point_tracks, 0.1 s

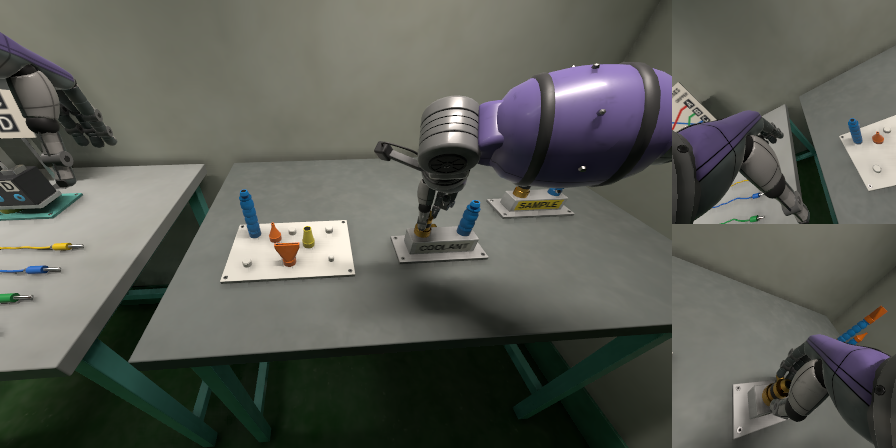R 179 -13 497, 0 77 64, 55 -53 64, 32, tips 15 22 124, 24 69 125, 6 70 125, -10 42 62. L -316 -88 318, 0 77 64, 30 61 -73, 96, tips 15 12 123, 21 -106 124, 4 -106 125, -13 -107 122. Camera 398, 0 -77 -64
0: (441.9, 159.8, 0.421)
1: (421.1, 223.3, 0.481)
2: (429.4, 209.7, 0.514)
3: (0.015, 0.022, 0.124)
4: (0.024, 0.069, 0.125)
5: (0.006, 0.070, 0.125)
6: (-0.010, 0.042, 0.062)
10: (6.3, 35.1, 0.242)
11: (63.2, 174.7, 0.276)
12: (102.8, 136.8, 0.361)
13: (0.015, 0.012, 0.123)
14: (0.021, -0.106, 0.124)
15: (0.004, -0.106, 0.125)
16: (-0.013, -0.107, 0.122)

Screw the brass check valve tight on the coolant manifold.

0: (442.5, 160.1, 0.420)
1: (428.6, 224.9, 0.477)
2: (423.7, 208.9, 0.516)
3: (0.015, 0.024, 0.124)
4: (0.024, 0.068, 0.125)
6: (-0.010, 0.041, 0.066)
10: (6.3, 35.1, 0.242)
11: (63.1, 174.8, 0.276)
12: (102.7, 136.9, 0.361)
